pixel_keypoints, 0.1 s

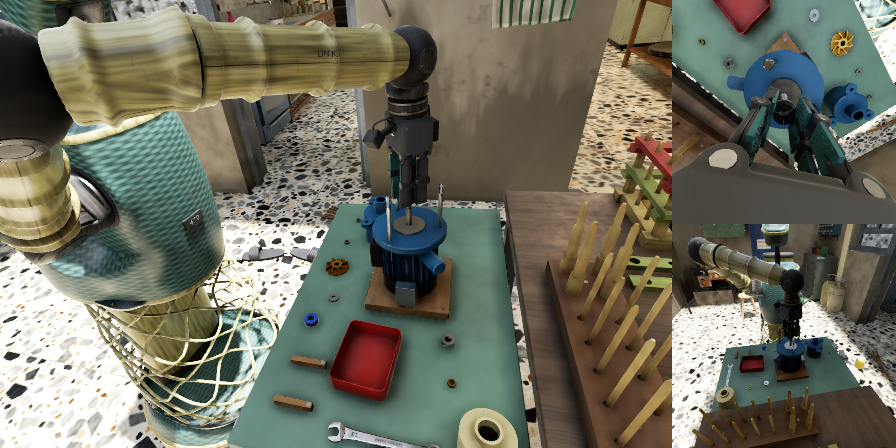R 134 -60 681, 12 81 57, -25 -53 81, 25. Camera 597, -13 -81 -57

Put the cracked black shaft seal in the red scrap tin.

R570321460575428469566415459
